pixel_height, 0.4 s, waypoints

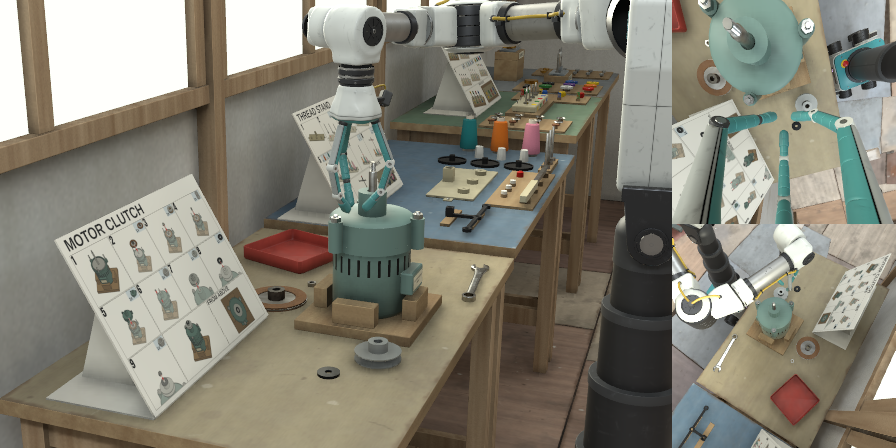R 34 442 1549, 0 100 0, 35 0 -94, 26, tips 0 -19 200, 17 9 199, -17 10 199. Base. Camera 696, 0 29 96, 100 -1 0

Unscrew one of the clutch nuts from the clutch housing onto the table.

R340191263500556500501t500500500i501500500m500500500 B500500500
